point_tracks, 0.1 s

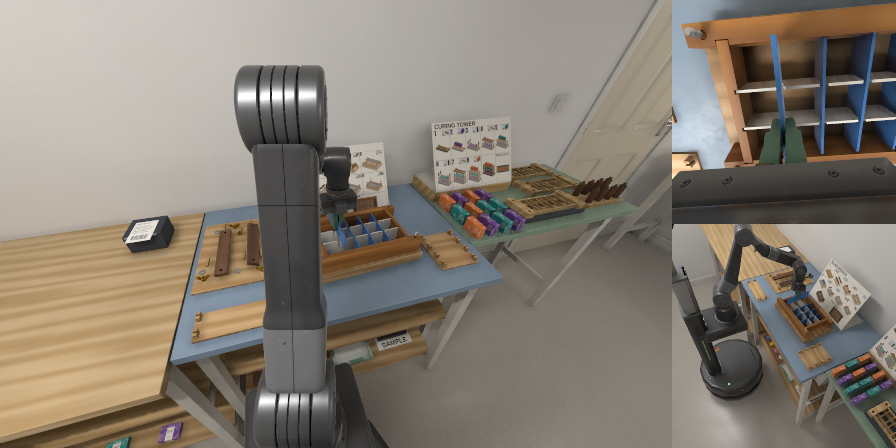R 4 6 803, 0 78 62, 95 -20 25, 3. Base. Camera 1490, 0 -78 -62
0: (336.6, 193.4, 0.728)
1: (333.0, 225.6, 0.800)
2: (339.7, 224.2, 0.806)
base: (0.000, 0.000, 0.000)

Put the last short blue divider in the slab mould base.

0: (336.1, 194.9, 0.731)
1: (333.1, 226.8, 0.803)
2: (338.9, 225.5, 0.808)
